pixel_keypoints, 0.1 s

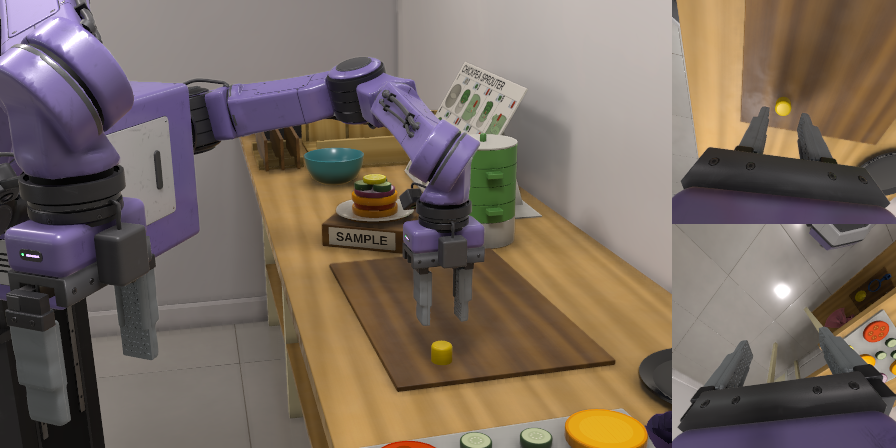R -176 109 638, 3 95 31, 40 -29 87, 94. L 140 115 1138, 3 95 31, 98 -9 19, 41. Base. Camera 543, -3 -95 -31

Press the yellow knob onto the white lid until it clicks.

R242486501 L606505500627630500583637500 B500500500
